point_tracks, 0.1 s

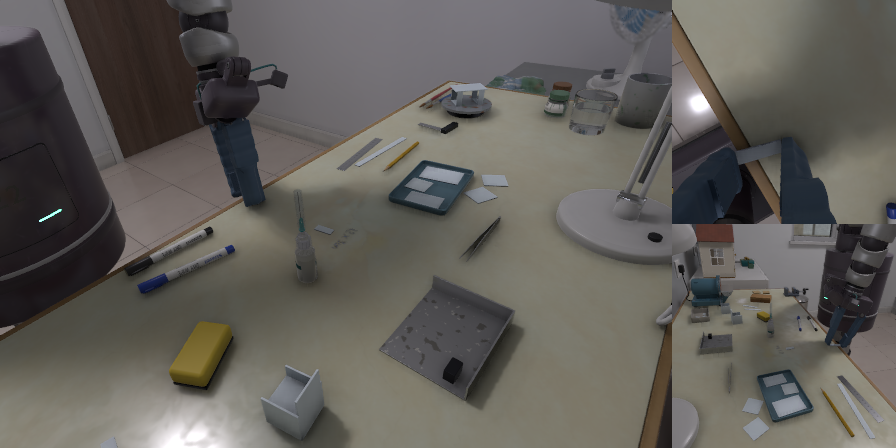R -142 -47 714, 17 90 41, 54 26 -80, 39. Camera 1127, -5 -82 -58
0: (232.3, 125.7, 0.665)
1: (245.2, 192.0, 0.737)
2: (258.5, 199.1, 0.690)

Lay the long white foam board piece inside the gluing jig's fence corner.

0: (236.9, 119.0, 0.661)
1: (249.4, 186.3, 0.733)
2: (263.1, 192.9, 0.687)
